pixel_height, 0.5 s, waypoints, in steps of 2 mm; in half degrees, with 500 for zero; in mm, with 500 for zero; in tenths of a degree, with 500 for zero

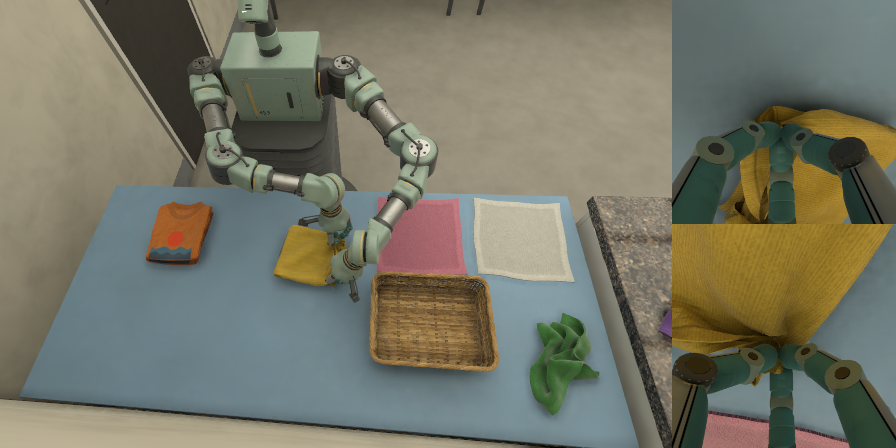R -61 997 525, 6 100 -4, 33 2 94, 3, tips 0 -14 145, 6 0 147, -8 2 146. L -74 994 383, -40 92 3, -70 -29 -65, 0, tips 0 6 148, 8 -6 148, -2 -3 143. Base. Camera 1835, -6 87 49, 100 7 0

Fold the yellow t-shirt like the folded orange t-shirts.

R338236417500500499538t500528481i461481459m538481463 L333278417500500501548t500467473i462524460m531520468 B500500500
